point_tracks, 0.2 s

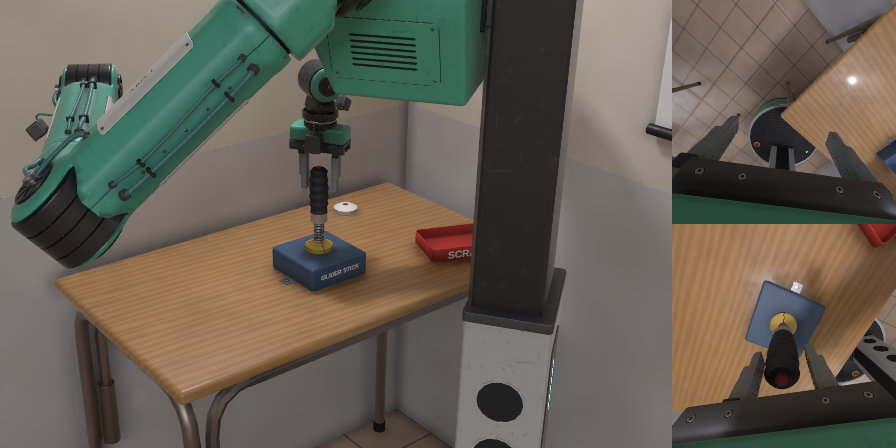R -32 -80 1837, -1 91 41, 94 15 -29, 51. L -351 -3 1414, -1 91 41, 31 -38 87, 110. Base. Camera 869, 1 -91 -41
0: (319.3, 124.5, 1.788)
1: (302.1, 180.2, 1.847)
2: (335.8, 185.0, 1.826)
10: (96.6, 146.1, 1.365)
11: (126.1, 205.1, 1.470)
12: (80.8, 237.8, 1.357)
base: (0.000, 0.000, 0.000)

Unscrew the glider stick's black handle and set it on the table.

0: (318.6, 125.1, 1.789)
1: (306.3, 178.3, 1.861)
2: (330.6, 188.1, 1.814)
10: (96.3, 146.3, 1.365)
11: (125.9, 205.2, 1.470)
12: (80.6, 238.0, 1.358)
